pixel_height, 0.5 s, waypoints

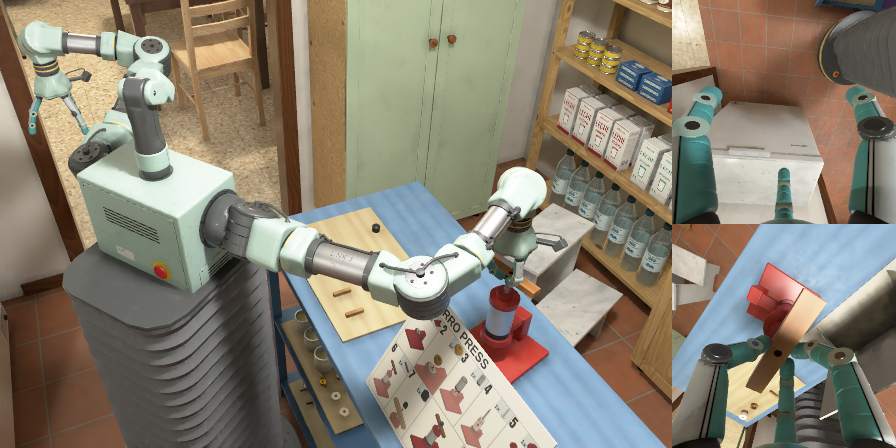R 363 960 987, 7 100 4, -78 8 -61, 20, tips 0 -25 146, 11 10 143, -10 10 143. L -750 897 1528, 0 100 0, 86 0 -51, 142, tips 0 82 147, 71 -41 147, -71 -41 147. Base. Camera 1246, 0 64 77, 100 1 0

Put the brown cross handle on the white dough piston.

R506281266500500500486t500511496i496494497m503493497 L063121349 B500500500
